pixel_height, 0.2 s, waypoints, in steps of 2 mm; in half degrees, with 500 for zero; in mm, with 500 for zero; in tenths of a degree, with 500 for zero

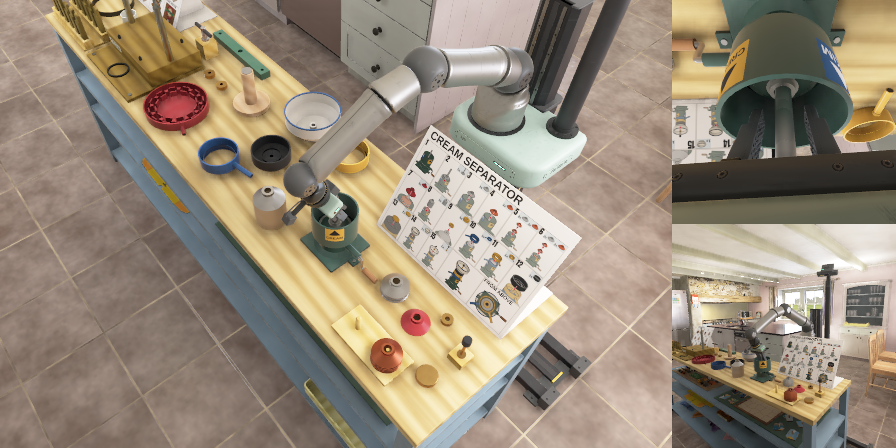R 1 1104 881, 34 88 32, -69 1 72, 40. Base. Camera 2049, 0 80 60, 100 0 0

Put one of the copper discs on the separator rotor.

R335198497500502500500 B500500500
